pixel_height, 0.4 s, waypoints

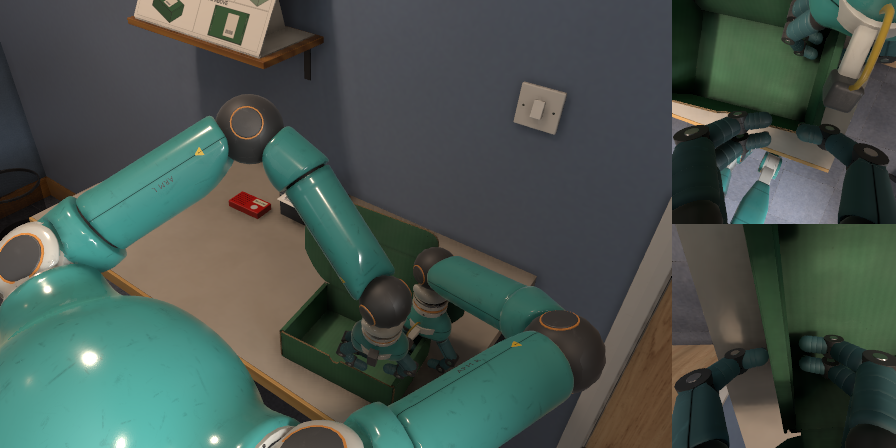R 177 856 699, 0 100 1, -82 0 58, 30, tips 0 -24 130, 12 23 131, -12 23 131. L 84 778 622, 2 96 30, 93 9 -36, 24, tips 0 21 130, 12 -20 131, -12 -20 131. Base. Camera 871, 1 61 79, 100 -2 0

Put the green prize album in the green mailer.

R420351047500500500499t500500500i500500500m500500500 L353361112500498500501t500501500i500500500m500500500 B500500500
